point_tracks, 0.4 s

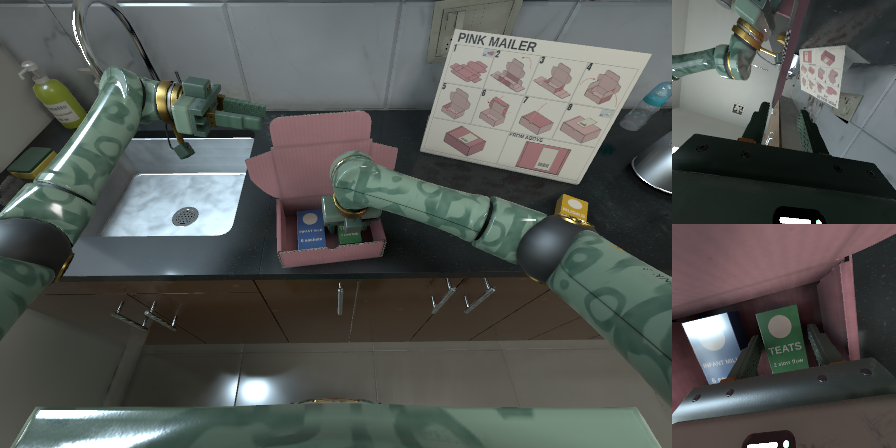R 27 5 640, -2 36 93, 99 -10 6, 64. L -142 -193 500, 99 11 13, -2 -72 69, 40. Base. Head 0 54. Camera 1405, 0 -58 -81
0: (350.8, 202.7, 0.528)
1: (328.8, 227.0, 0.638)
2: (364.9, 223.5, 0.643)
10: (184.7, 104.4, 0.484)
11: (258.6, 108.0, 0.520)
12: (252.5, 123.3, 0.479)
base: (0.000, 0.000, 0.000)
head: (0.000, 0.948)

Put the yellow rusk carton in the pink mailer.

0: (356.1, 181.2, 0.483)
1: (331.5, 211.1, 0.592)
2: (370.4, 207.7, 0.597)
10: (184.9, 104.4, 0.484)
11: (258.7, 108.0, 0.520)
12: (252.6, 123.3, 0.479)
head: (-0.001, 0.948)
